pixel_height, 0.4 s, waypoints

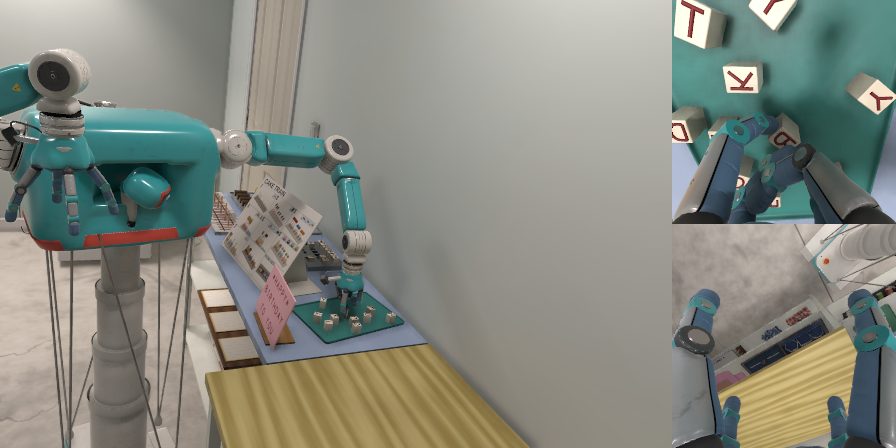R -388 317 763, 0 100 0, 81 0 58, 126, tips 0 -73 123, 72 0 123, 0 72 123, -72 0 123. L 139 729 1315, 0 100 0, -96 0 27, 0, tips 0 -24 80, 15 0 124, 0 5 97, -15 0 124. Base. Camera 759, 5 34 94, 99 -15 0

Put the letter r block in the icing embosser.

R064211442 L346299060t500500505i486500494m500507489r515500493 B500500500
